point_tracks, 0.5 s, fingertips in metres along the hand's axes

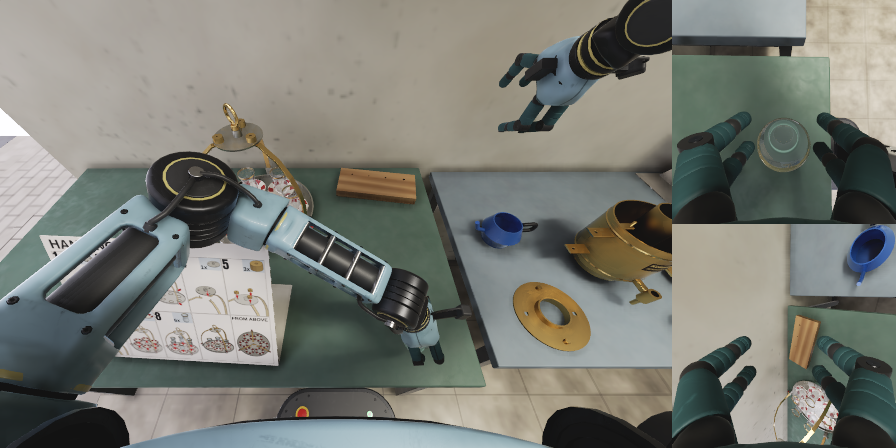R 327 -219 455, 0 -4 100, 0 100 4, 68, tips 19 -42 131, 19 42 131, -19 40 131, -19 -40 131. L 187 230 523, 43 56 71, 0 79 -61, 68, tips 18 42 131, 19 -42 131, -19 -42 131, -19 42 131. Base. Head 0 52. Camera 637, 0 -61 -79
0: (579.1, 63.2, 0.335)
1: (515.4, 78.3, 0.453)
2: (514.1, 127.3, 0.456)
3 thumb: (0.019, -0.042, 0.131)
4 index: (0.019, 0.042, 0.131)
5 middle: (-0.019, 0.040, 0.131)
6 ring: (-0.019, -0.040, 0.131)
10: (412.9, 316.5, 0.437)
11: (429.4, 356.5, 0.496)
12: (420.1, 311.9, 0.550)
13 thumb: (0.018, 0.042, 0.131)
14 index: (0.019, -0.042, 0.131)
15 middle: (-0.019, -0.042, 0.131)
16 ring: (-0.019, 0.042, 0.131)
base: (0.000, 0.000, 0.000)
head: (-0.001, 0.909)

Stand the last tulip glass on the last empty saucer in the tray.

0: (579.0, 63.2, 0.335)
1: (515.3, 78.3, 0.453)
2: (514.0, 127.3, 0.456)
10: (414.7, 319.4, 0.450)
11: (430.6, 357.7, 0.509)
12: (421.4, 314.2, 0.563)
